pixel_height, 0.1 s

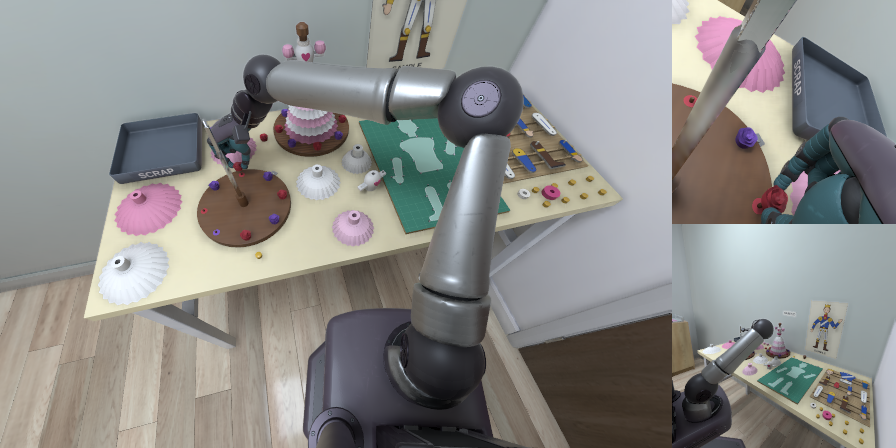R -238 493 466, 0 100 0, -99 0 10, 9, tips 15 29 124, 16 61 125, 7 45 62, -10 43 56, -22 42 51. Base. Camera 546, 0 86 52, 100 0 0

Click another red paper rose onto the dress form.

R237167037500500500491t501515496i502485495m500500501r500500500l500500501 B500500500
